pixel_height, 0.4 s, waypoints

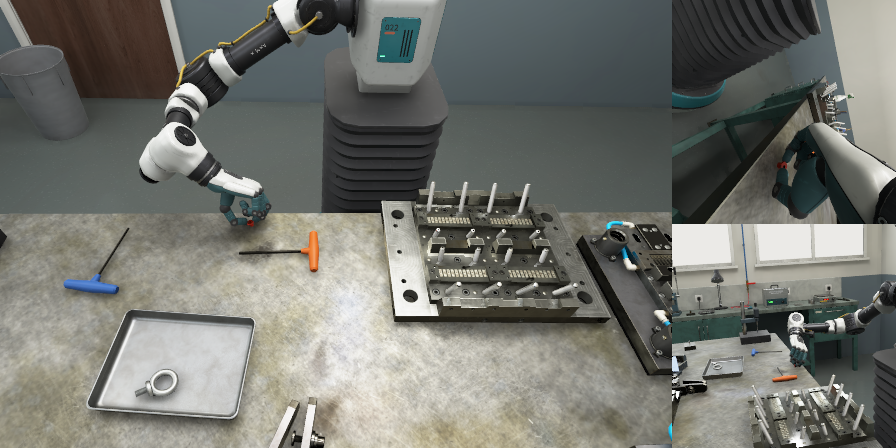R -151 681 588, 18 87 -45, 95 -3 32, 2, tips 18 34 106, 18 58 108, 6 43 69, -9 41 61, -21 40 55. Camera 686, 3 75 66, 100 -5 0

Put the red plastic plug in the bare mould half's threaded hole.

R251225005500500500507t500495501i499505500m500500500r500500500l500500500
